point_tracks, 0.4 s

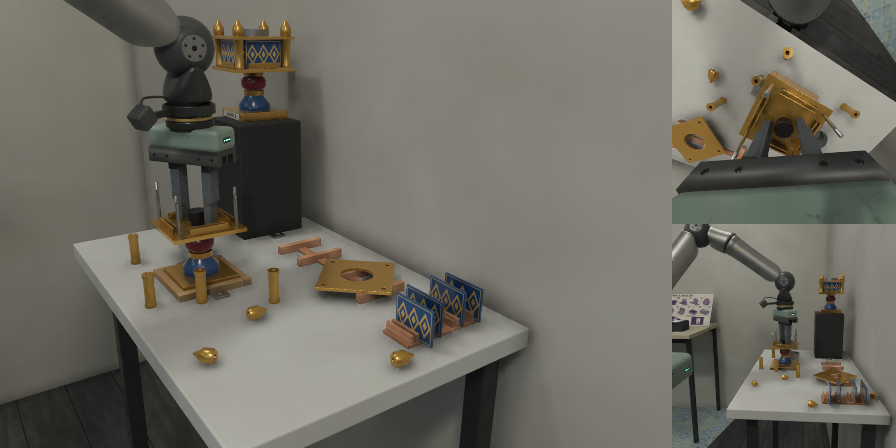R -197 -18 824, -1 95 33, -93 -13 35, 35. Base. Camera 357, 1 -95 -32
0: (189.5, 125.9, 0.785)
1: (212.5, 212.8, 0.814)
2: (179.6, 208.2, 0.834)
base: (0.000, 0.000, 0.000)

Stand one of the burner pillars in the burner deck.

0: (201.2, 85.5, 0.754)
1: (226.5, 176.5, 0.788)
2: (188.6, 174.3, 0.798)
